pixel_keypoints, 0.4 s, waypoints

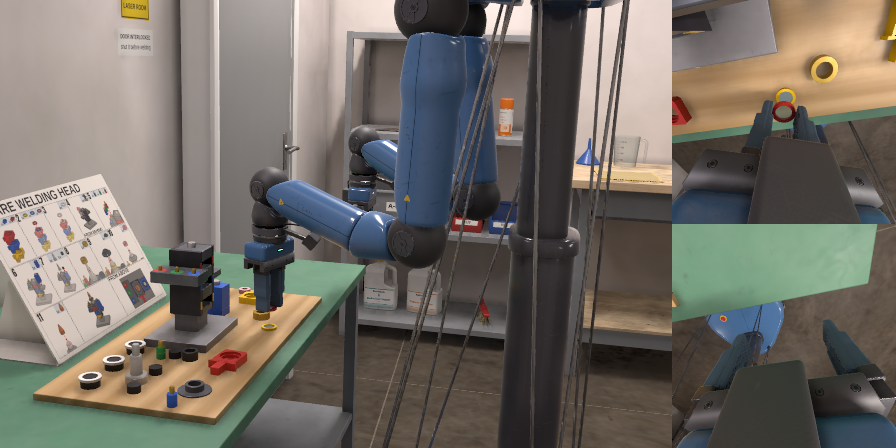R 60 30 1896, -3 98 21, 24 -20 95, 94. L -127 150 1525, -2 98 22, 55 -17 82, 29. Base. Camera 1395, 3 -98 -21

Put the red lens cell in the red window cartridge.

R526443500 L404545406408639408400651405 B500500500
